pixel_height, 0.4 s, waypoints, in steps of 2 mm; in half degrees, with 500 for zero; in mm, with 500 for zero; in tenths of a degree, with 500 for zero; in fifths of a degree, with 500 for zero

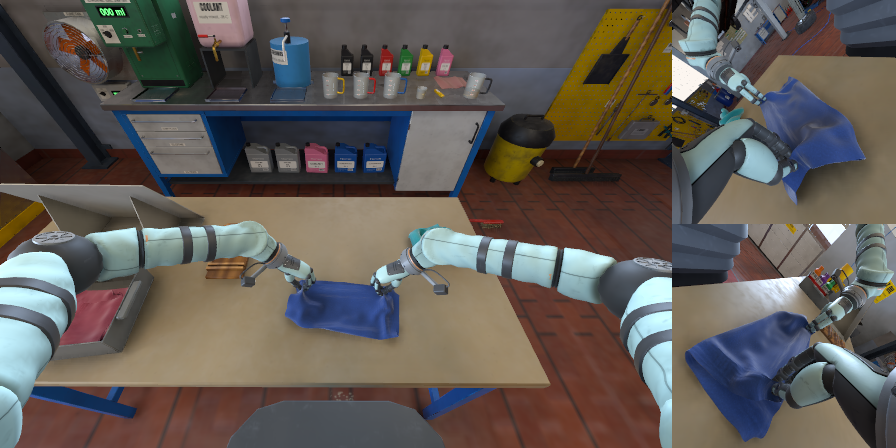R 126 607 335, 0 100 0, -100 0 2, 0, tips 13 38 103, 18 46 105, 3 44 104. L -92 606 348, 0 100 0, -100 0 2, 0, tips 15 -36 103, 18 -47 105, 7 -48 105. Base. Head 0 45. Camera 1503, 0 72 69, 100 0 0

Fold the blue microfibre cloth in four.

R386290455500502500500t504530481i497476486m501491495 L301283456500502500500t504470481i497524487m498513494 B500500500
